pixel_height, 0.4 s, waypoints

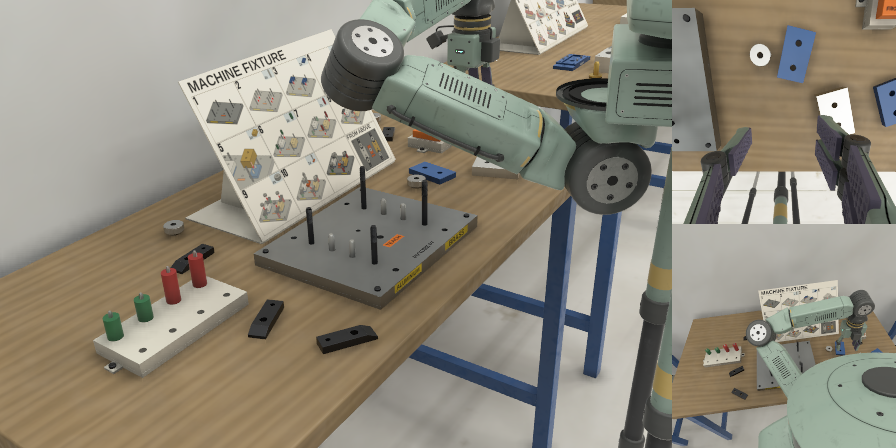R 219 429 1263, 0 100 0, 60 0 80, 65. Base. Camera 581, -3 45 89, 100 6 0

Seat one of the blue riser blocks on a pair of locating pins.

R424143062500524500497 B500500500
